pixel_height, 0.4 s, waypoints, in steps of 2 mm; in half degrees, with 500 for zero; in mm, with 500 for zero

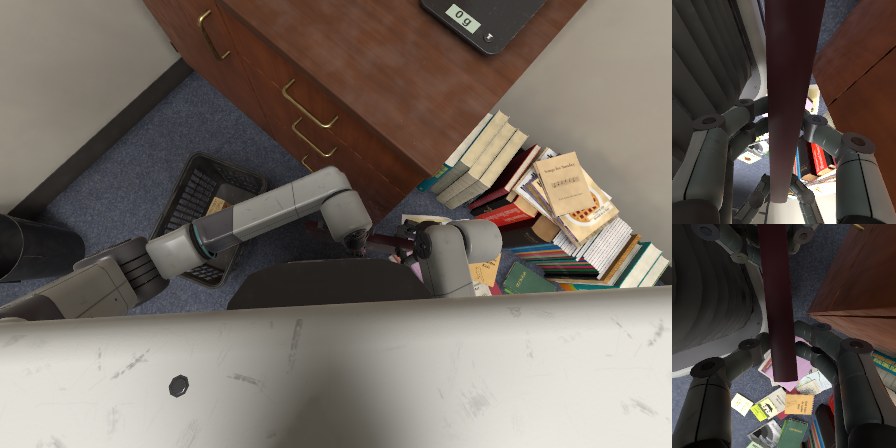R 174 729 65, -29 95 8, 23 -1 97, 17, tips 0 -19 145, 12 15 146, -12 16 146. L 75 753 83, 20 98 -4, 19 0 98, 17, tips 0 17 145, 12 -17 146, -12 -17 146. Camera 1237, 2 99 15, 100 -2 0

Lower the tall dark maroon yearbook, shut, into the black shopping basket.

R400242254500500500505t500497500i500503500m500503500 L360235243500500500485t500474486i500521491m500522491
